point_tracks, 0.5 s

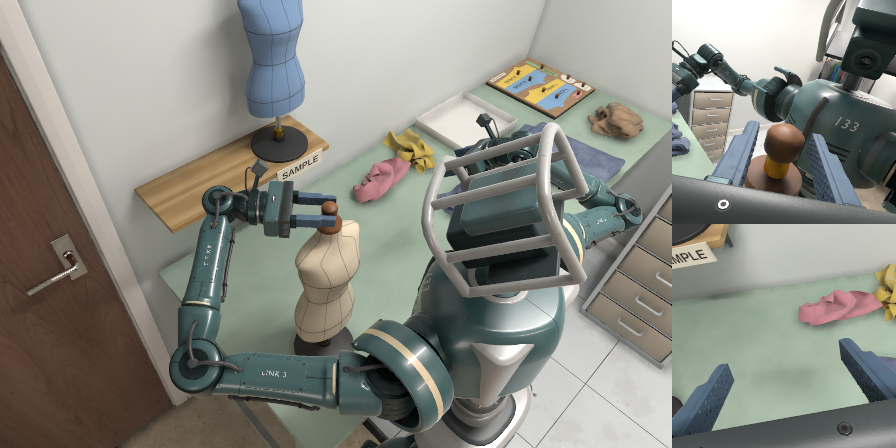R 295 -159 1299, -62 7 78, 63 -55 55, 100. L -12 -25 955, 100 5 3, -1 71 -71, 46. Base. Camera 1201, 4 -68 -74
0: (487.9, 153.6, 1.205)
1: (436.3, 173.2, 1.266)
2: (459.7, 150.9, 1.331)
10: (266.0, 206.8, 0.952)
11: (328.5, 222.0, 0.932)
12: (329.3, 198.2, 0.979)
base: (0.000, 0.000, 0.000)

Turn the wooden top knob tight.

0: (487.9, 153.6, 1.205)
1: (436.4, 173.2, 1.266)
2: (459.8, 150.9, 1.331)
10: (276.5, 179.1, 0.901)
11: (328.9, 221.2, 0.930)
12: (329.5, 196.8, 0.976)
